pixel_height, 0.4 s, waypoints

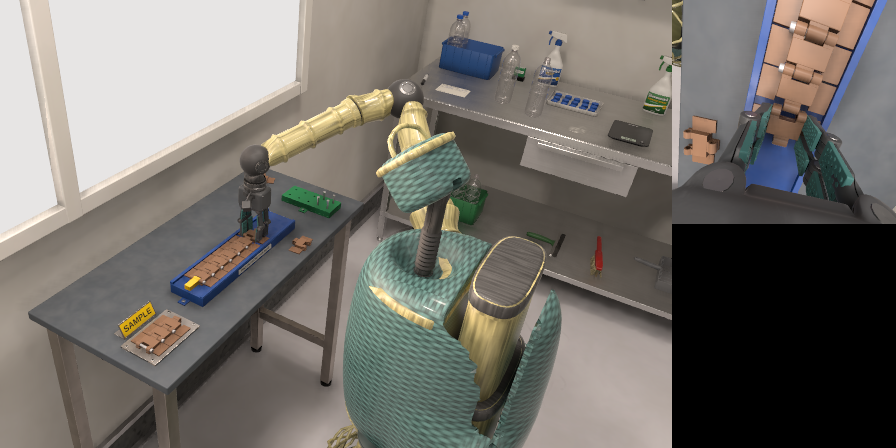R -152 1046 1522, 0 100 0, -88 0 48, 42. Base. Camera 1100, 5 55 83, 100 -9 0

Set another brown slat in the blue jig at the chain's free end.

R251231053500500500491 B500500500
